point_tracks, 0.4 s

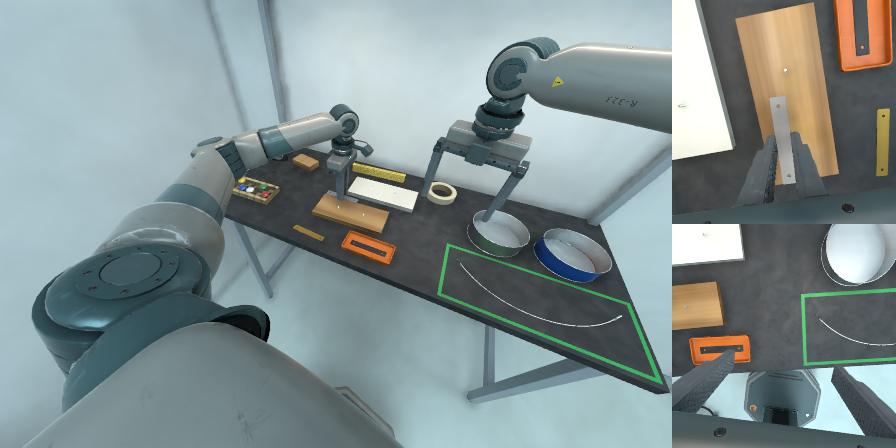R 274 -50 523, 0 68 73, 79 45 -42, 128. L 22 -107 816, 1 69 72, -45 65 -62, 19. Camera 1453, 0 -68 -73
0: (477.7, 154.0, 0.435)
1: (423.3, 188.9, 0.554)
2: (488.5, 215.0, 0.492)
10: (341.6, 163.8, 0.729)
11: (338.8, 196.3, 0.804)
12: (343.4, 190.2, 0.827)

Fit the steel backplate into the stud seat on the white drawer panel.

0: (477.9, 154.1, 0.435)
1: (423.3, 188.9, 0.553)
2: (488.6, 215.2, 0.491)
10: (371.6, 153.3, 0.774)
11: (367.2, 183.5, 0.855)
12: (368.9, 180.5, 0.868)
